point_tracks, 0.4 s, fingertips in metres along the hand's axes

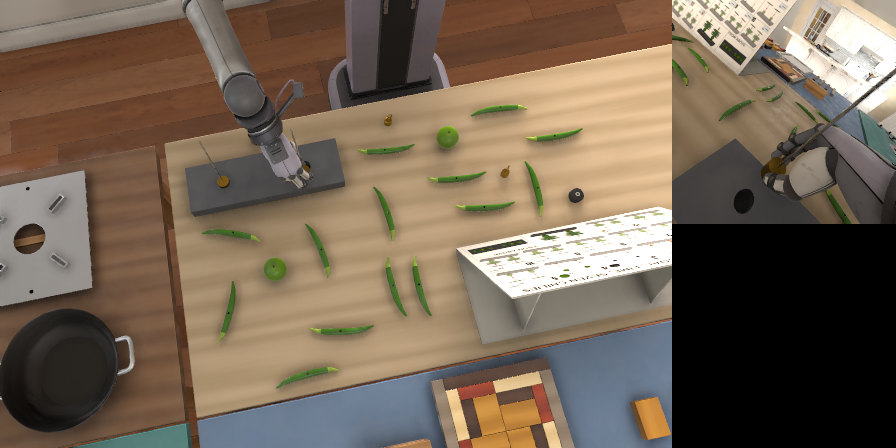R -63 -103 1115, 31 21 93, 31 90 -30, 16, tips 12 23 104, 20 51 105, 4 52 105, -8 36 47. Base. Camera 1109, -3 -31 -95
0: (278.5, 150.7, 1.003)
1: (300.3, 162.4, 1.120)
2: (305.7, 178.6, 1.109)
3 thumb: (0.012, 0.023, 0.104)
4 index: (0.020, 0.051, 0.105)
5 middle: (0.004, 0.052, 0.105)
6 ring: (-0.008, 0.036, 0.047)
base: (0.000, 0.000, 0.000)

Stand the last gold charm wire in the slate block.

0: (265.1, 134.6, 1.015)
1: (290.2, 152.7, 1.128)
2: (292.1, 162.3, 1.122)
3 thumb: (0.015, 0.045, 0.096)
4 index: (0.018, 0.040, 0.101)
5 middle: (0.004, 0.040, 0.100)
